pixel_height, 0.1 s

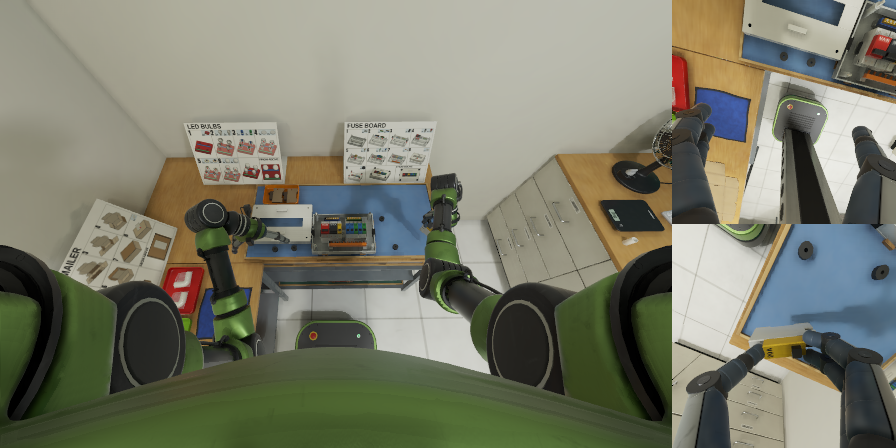R 390 868 420, -2 100 4, -59 -5 80, 40, tips 0 -28 145, 12 29 146, -12 28 146. L -247 733 297, -2 100 4, 99 1 16, 126, tips 0 84 140, 12 -83 141, -12 -83 142. Base. Head 0 63. Camera 1027, 0 89 45, 100 0 0

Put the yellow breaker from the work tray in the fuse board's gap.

R423226171499446499485t500510497i500491498m500491498 L260243294500500500500t500500500i500500500m500500500 E500500
